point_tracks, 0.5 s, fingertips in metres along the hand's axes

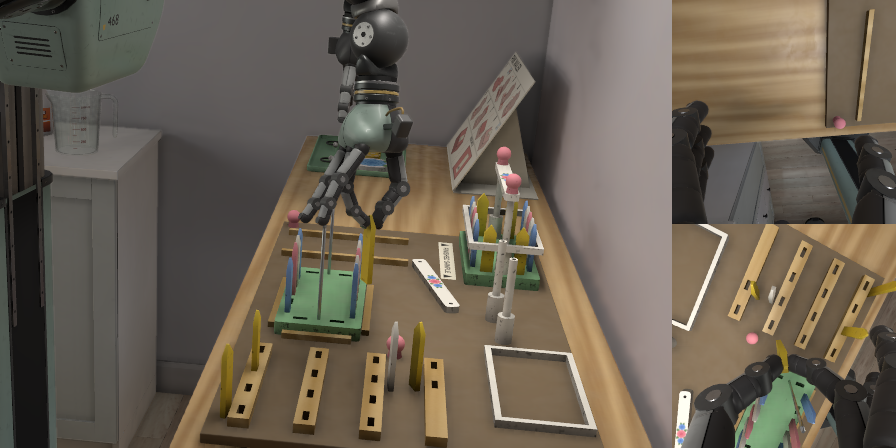R 46 -11 1309, -4 100 4, -90 -2 -44, 0, tips 0 -9 144, 23 81 144, 0 9 146, -23 84 143. L 31 -229 1938, -6 94 32, -24 30 -92, 126, tips 0 76 145, 23 -74 147, 0 -74 147, -23 -74 147. Base. Camera 631, 7 -95 -32
0: (374.2, 123.8, 1.305)
1: (376.8, 215.1, 1.314)
2: (363.2, 214.7, 1.305)
3 thumb: (0.000, -0.009, 0.144)
4 index: (0.023, 0.081, 0.144)
5 middle: (0.000, 0.009, 0.146)
6 ring: (-0.023, 0.084, 0.143)
10: (355.1, 44.5, 1.899)
11: (342.1, 113.5, 1.871)
12: (359.2, 99.1, 2.005)
13 thumb: (0.000, 0.076, 0.145)
14 index: (0.023, -0.074, 0.147)
15 middle: (0.000, -0.074, 0.147)
16 ring: (-0.023, -0.074, 0.147)
base: (0.000, 0.000, 0.000)

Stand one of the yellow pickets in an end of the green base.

0: (357.8, 108.4, 1.391)
1: (367.5, 193.3, 1.407)
2: (358.0, 194.3, 1.392)
3 thumb: (0.000, 0.004, 0.138)
4 index: (0.023, 0.077, 0.145)
5 middle: (0.000, -0.011, 0.136)
6 ring: (-0.023, 0.088, 0.140)
10: (355.1, 44.6, 1.899)
11: (342.1, 113.5, 1.871)
12: (359.3, 99.1, 2.005)
